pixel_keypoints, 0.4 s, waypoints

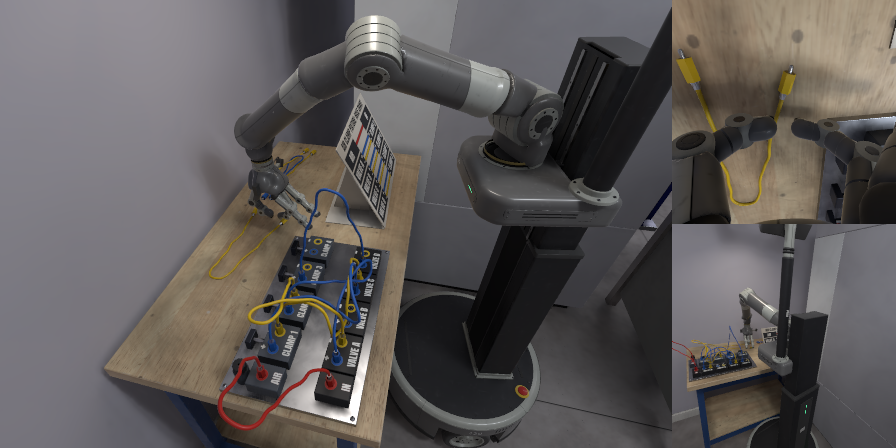R -185 -23 1099, 9 77 63, 93 16 -33, 14, tips 0 -20 158, 30 124 157, 0 18 160, -30 125 157. Base. Camera 747, -2 -76 -65

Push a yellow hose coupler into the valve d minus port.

R432443509437491507443493510t500500500i500500500m500501500r500500500 B500500500
